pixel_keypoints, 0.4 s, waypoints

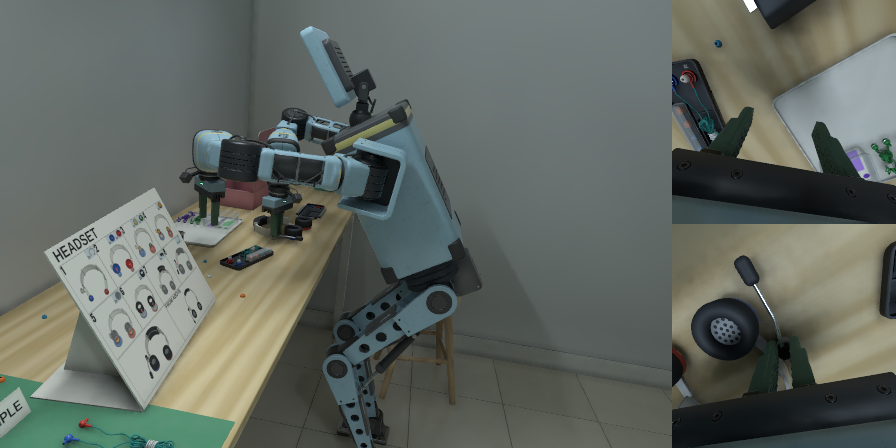R -195 24 1707, -10 95 29, -47 22 -85, 14. L -381 -19 1568, -10 95 30, -61 -29 74, 70. Base. Camera 586, 10 -95 -30

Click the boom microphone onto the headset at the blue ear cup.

R442464503441516499438517506 L374431500 B500500500
